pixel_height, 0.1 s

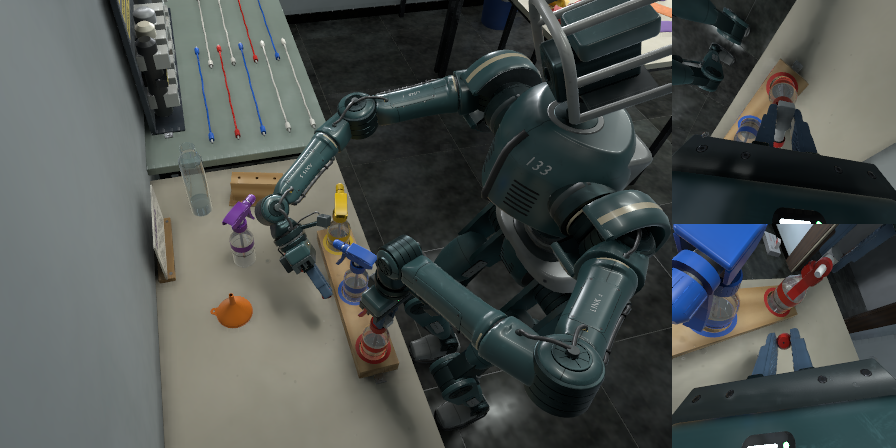R 19 947 583, 57 61 -55, 1 -67 -74, 19. L 135 900 494, -1 100 0, -76 -1 -65, 20. Base. Camera 1087, 3 78 63, 100 -4 0

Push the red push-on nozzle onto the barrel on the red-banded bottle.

R335289155463467510481 L383317186500500499481 B500500500
